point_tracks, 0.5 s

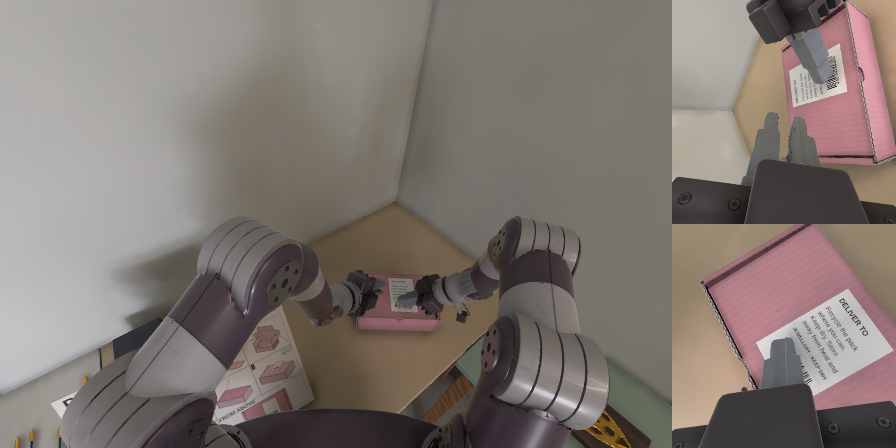R 198 223 809, -60 38 71, 40 -63 67, 0. L 109 164 720, 62 2 78, -27 94 19, 13. Base. Camera 823, 0 -72 -69
0: (438.3, 291.1, 0.724)
1: (402.1, 302.2, 0.802)
2: (403.7, 296.6, 0.815)
10: (350.0, 294.5, 0.626)
11: (374.9, 291.7, 0.723)
12: (378.7, 280.3, 0.717)
base: (0.000, 0.000, 0.000)

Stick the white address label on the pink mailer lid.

0: (438.1, 297.5, 0.722)
1: (401.8, 308.1, 0.800)
2: (403.4, 302.4, 0.814)
10: (349.9, 294.8, 0.625)
11: (374.9, 291.9, 0.722)
12: (378.7, 280.5, 0.716)
